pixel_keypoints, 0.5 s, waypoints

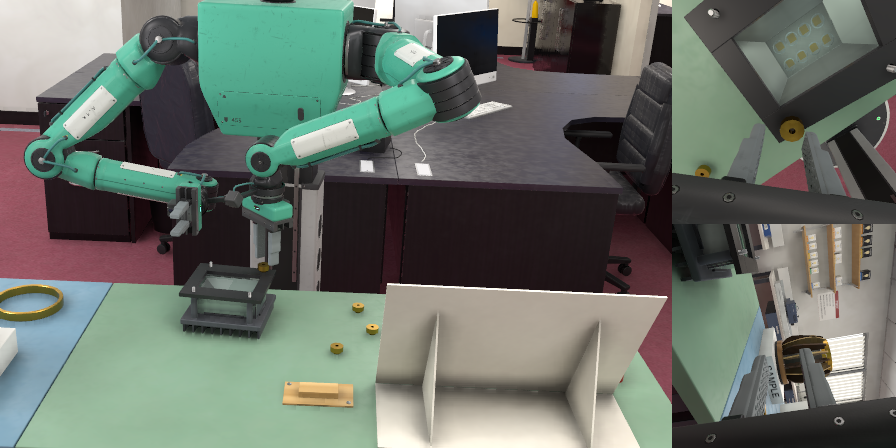R -349 -1 1881, -13 35 -93, 4 -93 -36, 30. L -140 63 1743, -4 93 36, -64 -30 71, 36. Base. Camera 805, 4 -93 -35

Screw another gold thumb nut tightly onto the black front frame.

R356471500 L452473471436558457464557486 B500500500
